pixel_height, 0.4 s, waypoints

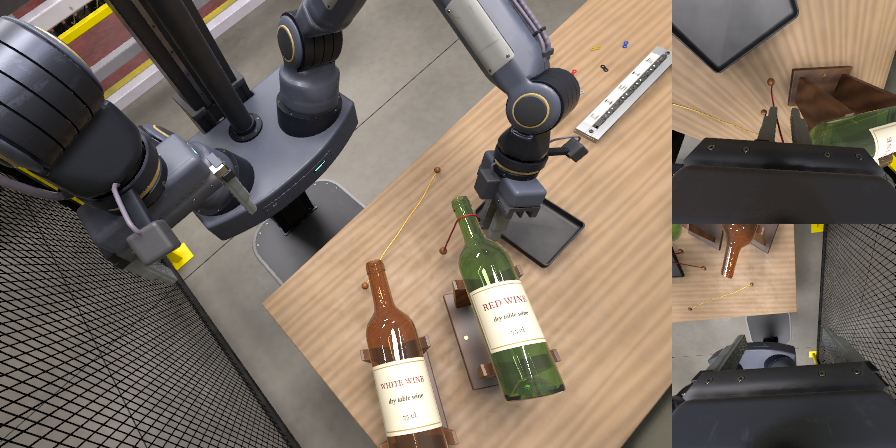R -224 352 168, 0 100 0, -74 0 -67, 110. L 143 601 258, -19 91 -37, 16 -34 -93, 19. Camera 735, -18 89 43, 98 20 0

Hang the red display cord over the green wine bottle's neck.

R206237383 L490227135499500499517
